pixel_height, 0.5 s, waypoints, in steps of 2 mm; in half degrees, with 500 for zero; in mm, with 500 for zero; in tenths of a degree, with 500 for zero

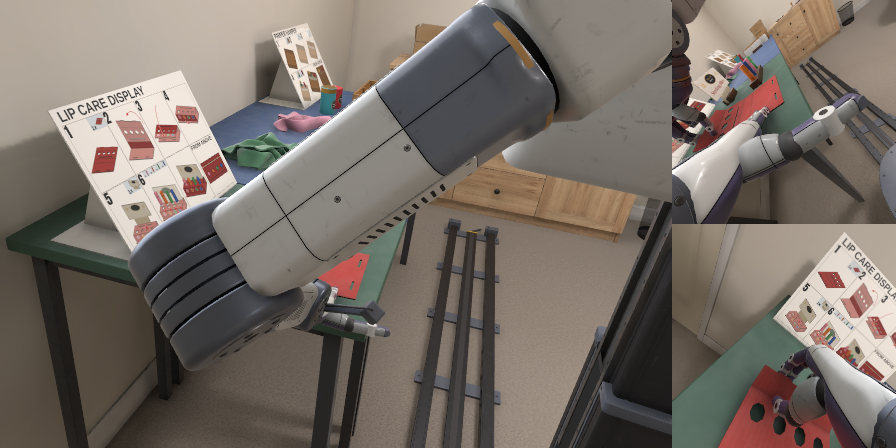R -115 523 862, -11 99 3, -97 -11 22, 22, tips 15 30 123, 24 68 126, 6 66 125, -10 41 64, -21 39 58. L 27 587 690, 4 99 11, -14 12 -98, 96, tips 123 -21 42, 27 -151 87, 3 -163 88, -19 -153 86, -38 -124 84. Base. Camera 1350, 5 46 89, 99 -10 0

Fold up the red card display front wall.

R253253412508500539487t501506499i499493498m500496499r500500494l500500495 L315353374487499500500t500500501i503510513m502510515r499509514l499501501 B500500500
